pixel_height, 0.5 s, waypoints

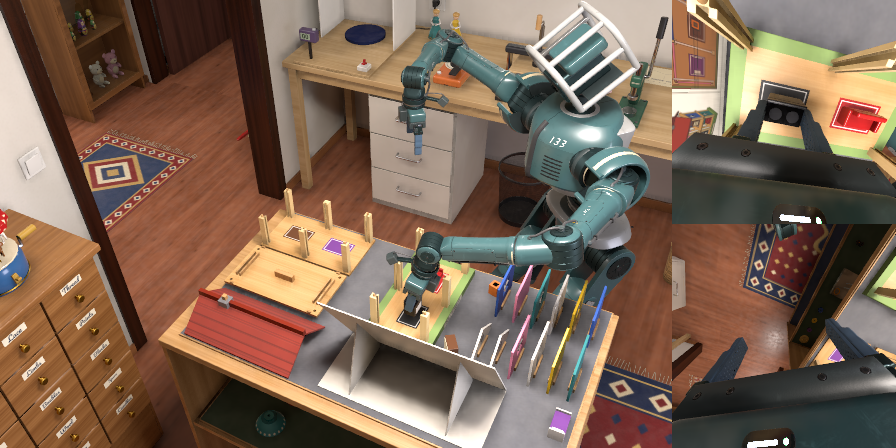R 160 1161 1735, 0 100 0, 11 0 -99, 110. L 118 1328 1236, -18 98 11, 50 -1 87, 47. Base. Camera 1419, -4 65 76, 100 6 0

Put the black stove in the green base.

R413139258 L412302081500500500494 B500500500
